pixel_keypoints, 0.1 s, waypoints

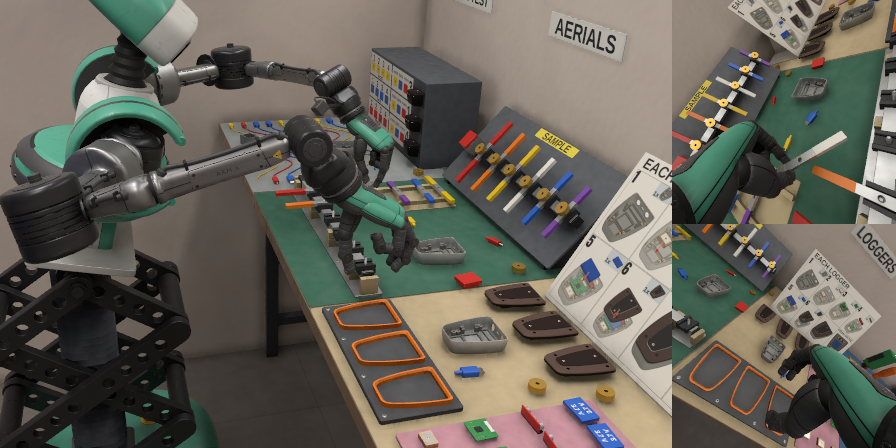R 52 55 1063, -4 91 42, 95 -10 29, 51, tips 16 14 124, 24 79 125, 6 80 125, -10 40 66, -21 39 60. L 75 -92 1577, -3 90 44, -91 -21 35, 0, tips 15 -36 125, 16 -58 125, 7 -45 63, -10 -42 56, -22 -42 51. Base. Camera 670, 4 -91 -42

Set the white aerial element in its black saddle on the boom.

R540439502513559501556552500t500501500i499500500m500500500l500500500 L534359474527440477535444474t502482494i503517494m500500500r500499499l501501501 B500500500
